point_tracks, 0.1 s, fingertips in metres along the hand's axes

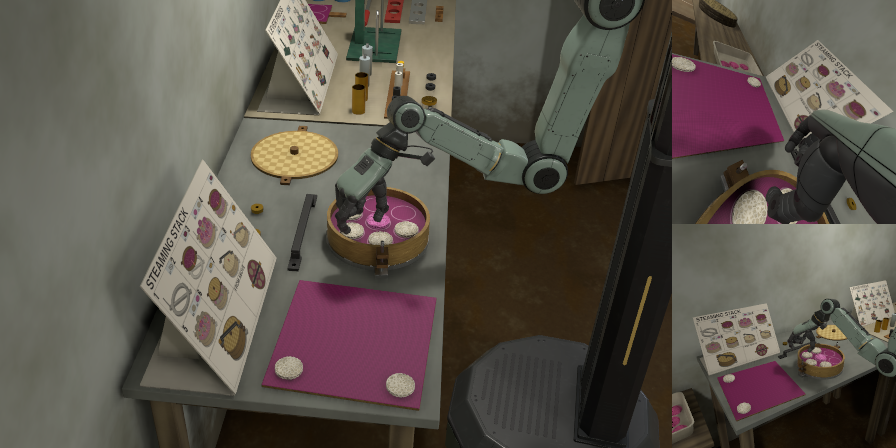R 58 -1 1829, 1 80 60, -84 33 -43, 41, tips 20 15 142, 20 97 143, 8 52 89, -13 48 80. Base. Camera 1214, 0 -80 -60
0: (361.8, 177.9, 1.757)
1: (372.2, 218.1, 1.842)
2: (349.8, 227.1, 1.816)
3 thumb: (0.020, 0.015, 0.142)
4 index: (0.020, 0.097, 0.143)
5 middle: (0.008, 0.052, 0.089)
6 ring: (-0.013, 0.048, 0.080)
base: (0.000, 0.000, 0.000)

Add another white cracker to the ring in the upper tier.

0: (366.7, 189.0, 1.714)
1: (378.3, 231.0, 1.796)
2: (353.0, 237.8, 1.777)
3 thumb: (0.019, 0.015, 0.141)
5 middle: (0.008, 0.052, 0.090)
